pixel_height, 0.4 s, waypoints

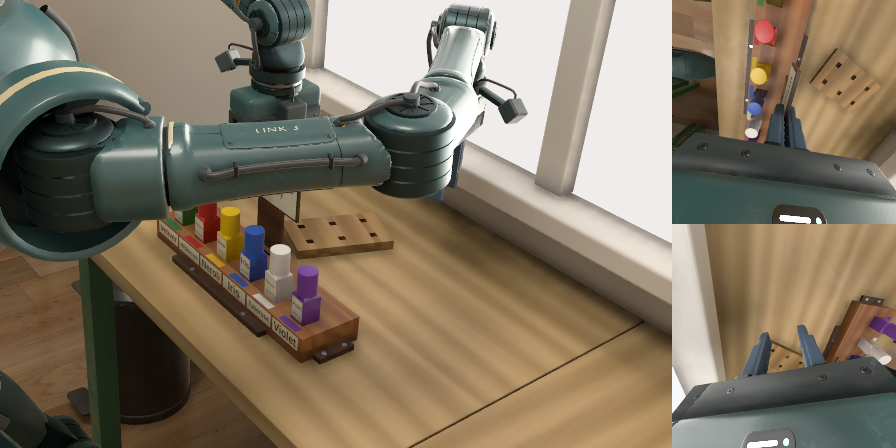R 181 536 1085, -1 100 0, -48 0 -87, 38. L -45 537 1085, 0 100 1, 78 0 62, 3. Base. Camera 699, 4 49 87, 100 -7 0

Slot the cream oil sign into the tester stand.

R441183163 L272175159500500500497 B499500500
